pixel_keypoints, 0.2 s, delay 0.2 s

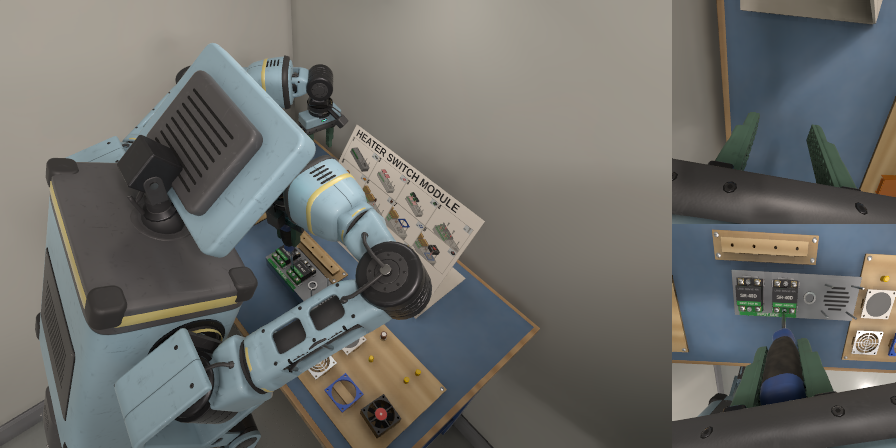R -103 27 969, -4 63 77, 82 46 -34, 29. L -47 -230 1300, -3 64 76, -85 38 -36, 51. Base. Camera 973, 4 -64 -76

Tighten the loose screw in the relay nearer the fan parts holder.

R451461500450519488458516511 L483331500 B500500500
